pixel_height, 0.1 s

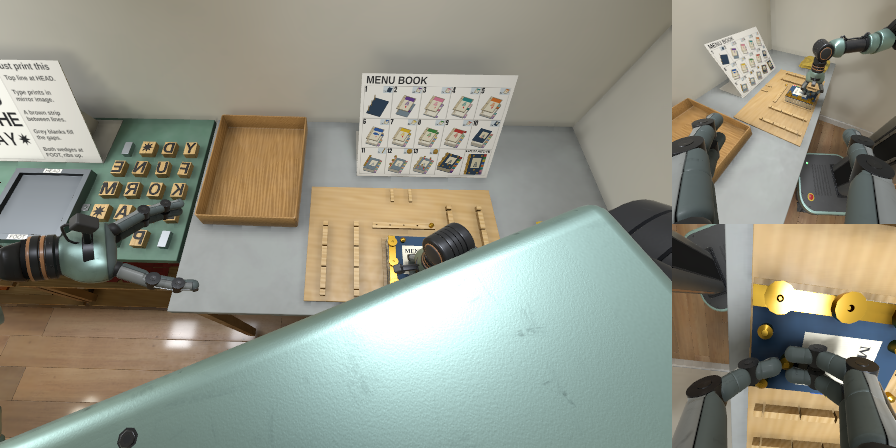R 210 760 213, 0 100 0, -15 0 99, 3, tips 0 -11 129, 12 9 131, -12 9 131. L -256 461 190, 81 50 32, 37 0 -93, 126, tips 0 75 145, 12 -74 147, -12 -74 147. Base. Camera 816, 0 90 44, 100 0 0

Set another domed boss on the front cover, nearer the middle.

R417279056500500500510t500495501i500506500m500506500 L180243355t500500500 B500500500
